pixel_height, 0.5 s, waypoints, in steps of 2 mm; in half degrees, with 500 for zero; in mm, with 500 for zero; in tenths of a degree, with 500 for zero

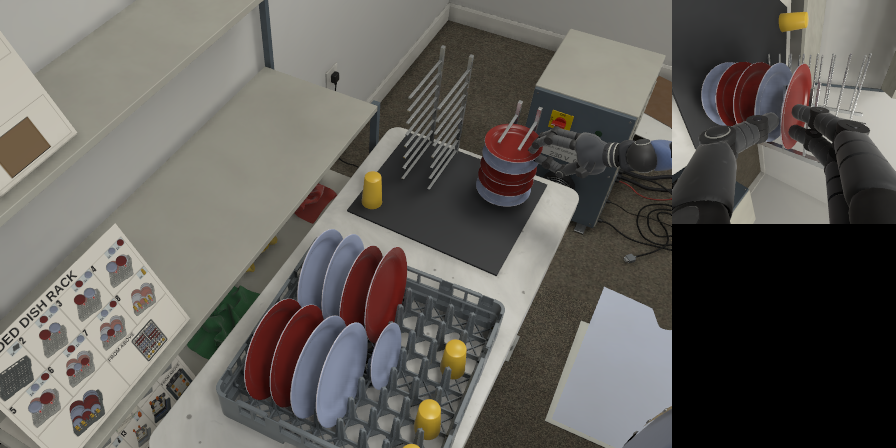R 519 1270 1355, -73 44 52, -36 -90 26, 14, tips 0 -19 176, 15 19 178, -15 18 178. Base. Camera 2219, -1 75 66, 100 1 0

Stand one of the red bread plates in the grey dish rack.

R537152473500500500486t500510500i500492500m500491500 B500500500
